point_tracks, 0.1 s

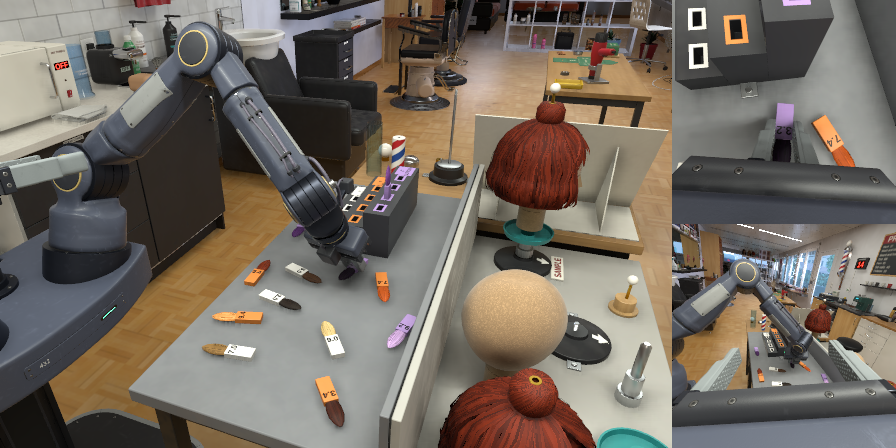R -323 -67 559, 62 -32 72, 77 6 -64, 110. L 36 76 976, 35 52 78, 82 23 -52, 21. Base. Camera 559, -2 -88 -48
0: (-79.9, 193.1, 0.473)
1: (28.2, 164.8, 0.601)
2: (74.5, 162.4, 0.518)
10: (331.5, 231.0, 0.882)
11: (361.8, 264.6, 0.965)
12: (344.5, 259.0, 0.986)
base: (0.000, 0.000, 0.000)

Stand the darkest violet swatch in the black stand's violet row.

0: (-80.2, 192.9, 0.474)
1: (28.0, 164.7, 0.601)
2: (74.1, 162.1, 0.518)
10: (324.4, 214.0, 0.878)
11: (350.7, 250.9, 0.963)
12: (341.7, 249.5, 0.972)
